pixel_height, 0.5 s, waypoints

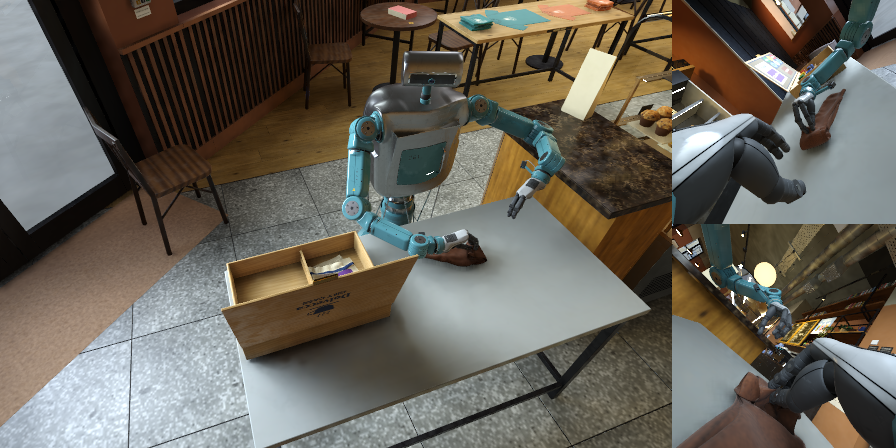R 491 1114 999, 76 65 9, 64 -76 7, 0, tips 15 36 125, 26 46 124, 4 49 127. L 650 1030 1090, -21 95 -22, 66 31 69, 45, tips 15 -17 124, 21 -77 125, 4 -77 125. Base. Camera 1162, -1 70 71, 100 2 0

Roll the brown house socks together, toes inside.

R468247036497505531500t503521492i494489495m501491495 L514211133500500500501t500501500i500500500m500500500 B500500500
